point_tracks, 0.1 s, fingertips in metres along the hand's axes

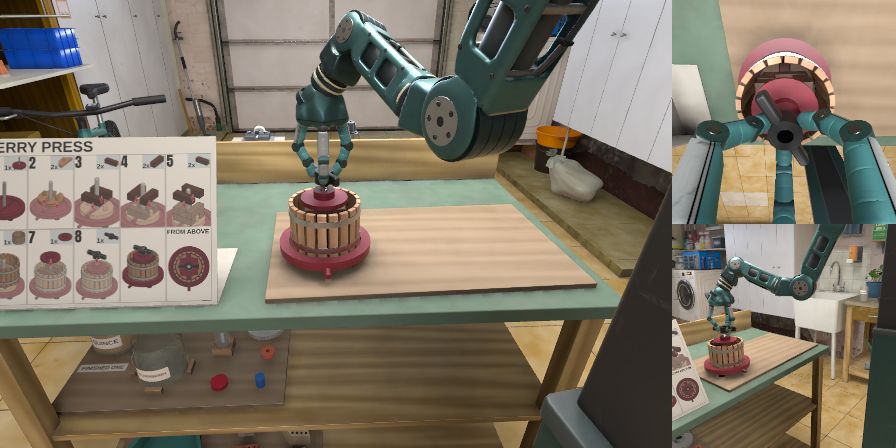R -24 -99 746, 0 88 47, 89 21 -40, 30, tips 0 -22 152, 21 12 152, -20 12 152. Base. Camera 458, 0 -88 -47
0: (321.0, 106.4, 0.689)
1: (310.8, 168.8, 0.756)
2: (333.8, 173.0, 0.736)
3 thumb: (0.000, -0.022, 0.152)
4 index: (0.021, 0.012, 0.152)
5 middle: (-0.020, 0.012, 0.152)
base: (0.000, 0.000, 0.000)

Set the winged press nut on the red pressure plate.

0: (320.5, 107.4, 0.691)
1: (314.4, 170.0, 0.756)
2: (329.0, 173.7, 0.738)
3 thumb: (0.001, -0.012, 0.147)
4 index: (0.007, 0.002, 0.145)
5 middle: (-0.007, 0.009, 0.147)
